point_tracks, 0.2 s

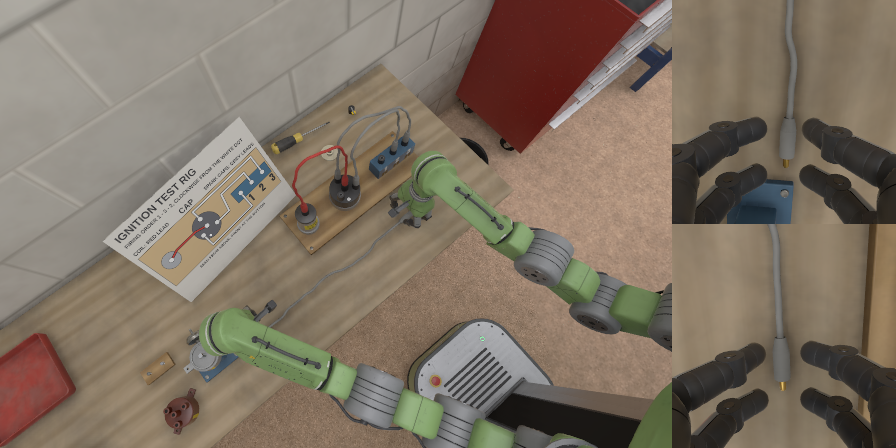R 194 -33 1090, -6 30 95, -61 -76 20, 23, tips 18 -19 146, 18 19 146, -18 19 146, -18 -19 146. L -198 264 988, 3 25 97, 66 73 -21, 23, tips 19 19 146, 18 -19 146, -18 -19 146, -18 19 147. Base. Camera 1099, -2 -32 -95
0: (416.9, 194.9, 0.975)
1: (410.8, 216.9, 1.085)
2: (400.8, 205.1, 1.094)
3: (0.018, -0.019, 0.146)
4: (0.018, 0.019, 0.146)
5: (-0.018, 0.019, 0.146)
6: (-0.018, -0.019, 0.146)
10: (243.0, 329.9, 0.872)
11: (260.6, 336.0, 0.984)
12: (250.0, 322.6, 0.992)
13: (0.019, 0.019, 0.146)
14: (0.018, -0.019, 0.146)
15: (-0.018, -0.019, 0.146)
16: (-0.018, 0.019, 0.147)
base: (0.000, 0.000, 0.000)

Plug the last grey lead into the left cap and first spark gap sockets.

0: (412.5, 196.1, 0.987)
1: (410.6, 218.0, 1.096)
2: (399.9, 207.1, 1.106)
4: (0.018, 0.020, 0.146)
6: (-0.018, -0.020, 0.146)
10: (244.7, 327.5, 0.894)
11: (260.7, 337.3, 1.003)
12: (251.1, 323.6, 1.014)
13: (0.019, 0.020, 0.146)
14: (0.018, -0.020, 0.146)
